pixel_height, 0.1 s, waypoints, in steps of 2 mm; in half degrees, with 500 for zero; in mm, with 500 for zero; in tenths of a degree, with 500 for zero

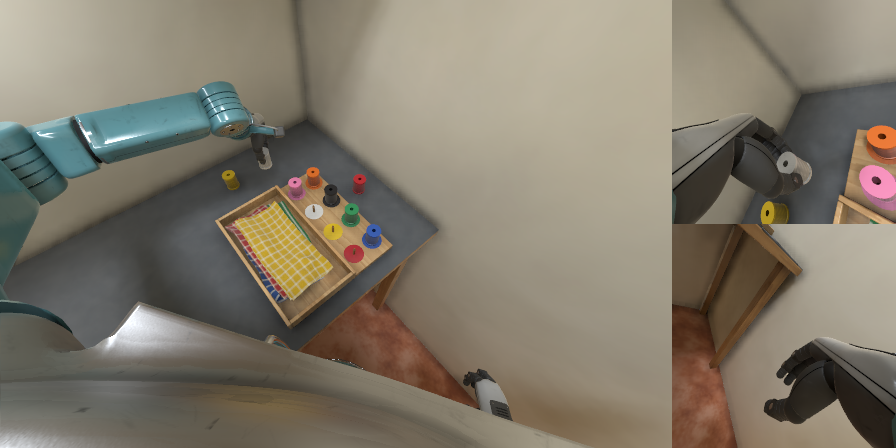R 296 703 -9, 3 100 9, 28 -10 96, 34, tips 15 22 125, 21 71 125, 4 71 126. L -184 474 507, 0 100 1, 10 1 -99, 27, tips 16 -25 124, 21 -68 126, 4 -66 126. Base. Camera 1366, 0 85 53, 100 0 0

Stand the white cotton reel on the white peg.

R469395331500500500499t500500500i500500500m500500500 L280165447500500500486t501489498i500506498m500504499 B500500500
